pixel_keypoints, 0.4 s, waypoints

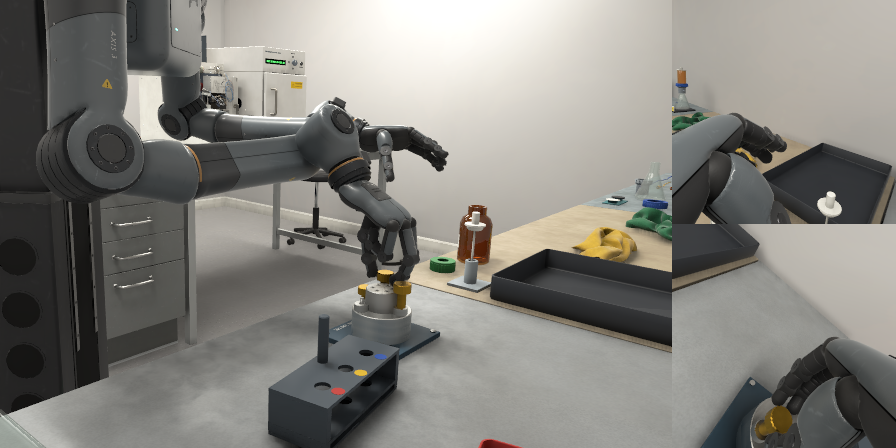R 74 69 846, -4 98 21, 79 16 -59, 26, tips 14 26 123, 25 67 125, 6 69 125, -14 42 57. L 158 -115 1131, 43 77 -47, -90 35 -25, 96, tips 17 13 122, 29 -106 123, 6 -107 125, -18 -107 121. Base. Camera 337, 4 -98 -21

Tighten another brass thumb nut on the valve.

R551448502531563495564570509t502499500i500501499m500500500r500499505 L550350500 B500500500
